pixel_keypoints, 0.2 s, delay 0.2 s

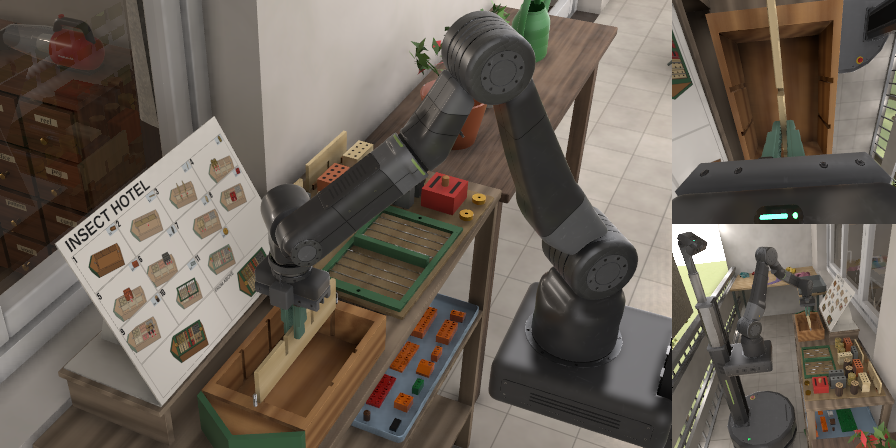R -68 169 1524, 1 82 58, 89 26 -38, 7. Base. Camera 1995, 0 -82 -58

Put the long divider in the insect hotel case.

R456597516452678515464685516 B500500500
